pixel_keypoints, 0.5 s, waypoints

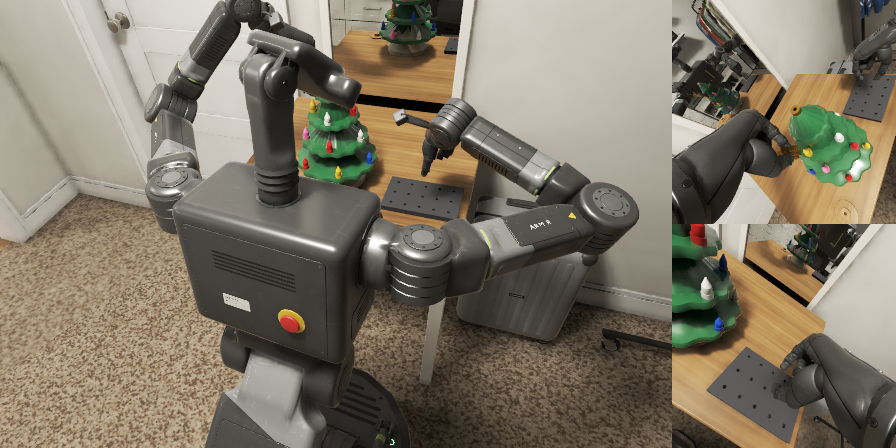R 214 -139 1094, -10 68 73, 22 -70 68, 13, tips 15 27 124, 15 67 125, 6 43 74, -10 40 66, -21 39 60. L -78 -347 1080, 8 73 68, -82 43 -37, 0, tips 15 -38 124, 18 -55 126, 6 -45 63, -10 -42 56, -22 -42 51. Base. Camera 1596, -7 -71 -70

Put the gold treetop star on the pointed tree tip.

R601349499587416502588406497t500500500i500500500m500500500r500499499l500500500 L478144452479227457488224455t504482493i502518492m500500500r500501501l500500500 B500500500
